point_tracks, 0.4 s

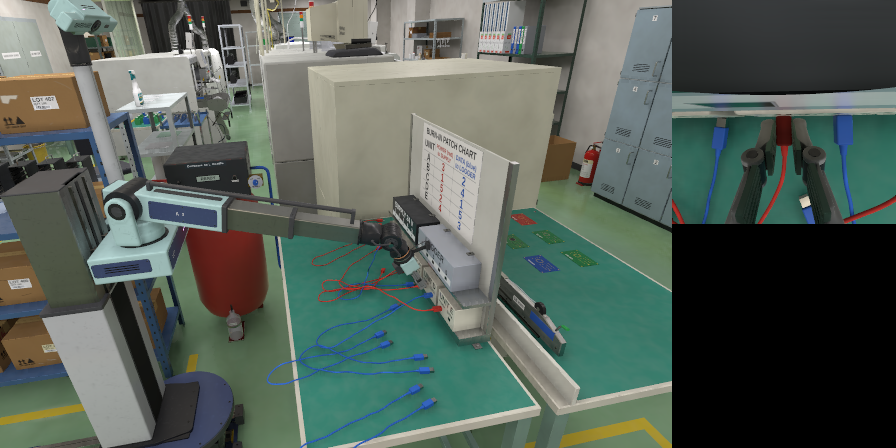R 293 204 1359, 51 72 47, 20 43 -88, 14. Base. Camera 861, -4 -90 -44
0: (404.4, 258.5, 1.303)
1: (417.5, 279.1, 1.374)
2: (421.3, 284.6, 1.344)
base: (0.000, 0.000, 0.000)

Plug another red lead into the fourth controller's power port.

0: (403.2, 257.5, 1.302)
1: (415.7, 277.4, 1.378)
2: (420.7, 284.6, 1.338)
